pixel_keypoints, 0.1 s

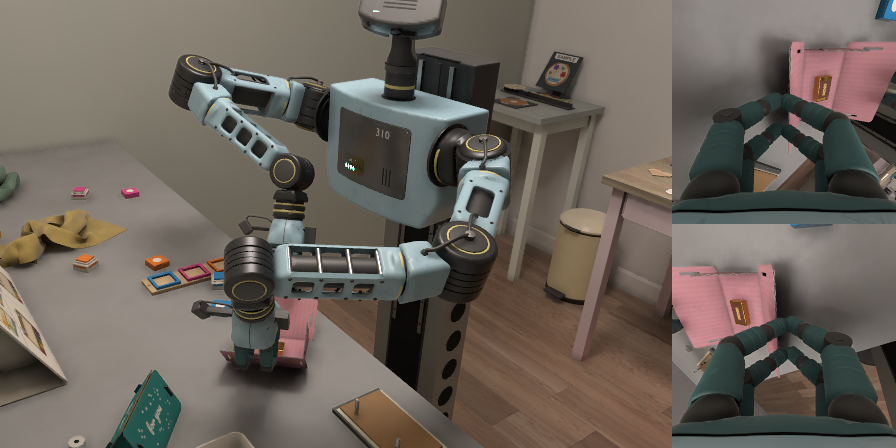R -100 124 1204, -8 100 0, 6 0 100, 0, tips 19 -3 128, 19 8 132, -19 9 131, -19 -3 128. L -118 204 1017, -2 65 76, 11 -75 65, 0, tips 19 3 128, 19 -8 131, -19 -7 132, -19 4 128. Base. Camera 685, 5 -91 -42

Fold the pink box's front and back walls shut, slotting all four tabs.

R448511475441611471444609471t500505498i500480490m500481491r500511495 L422614529430662531427683529t500493498i500518492m500518490r500490496 B500500500
